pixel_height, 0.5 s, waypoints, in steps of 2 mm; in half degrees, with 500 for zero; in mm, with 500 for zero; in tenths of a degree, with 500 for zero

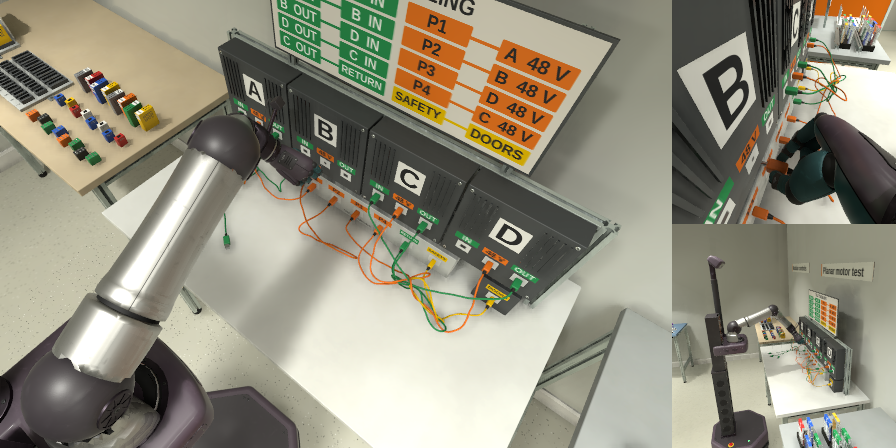R -34 788 707, 37 82 44, 77 0 -64, 4, tips 16 33 124, 16 58 125, 7 45 63, -10 43 56, -22 41 51. Base. Camera 1760, 2 83 56, 100 -3 0

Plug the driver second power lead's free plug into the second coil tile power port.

R318166486496500503496t500508498i501492497m500500500r500500500l500500500 B500500500
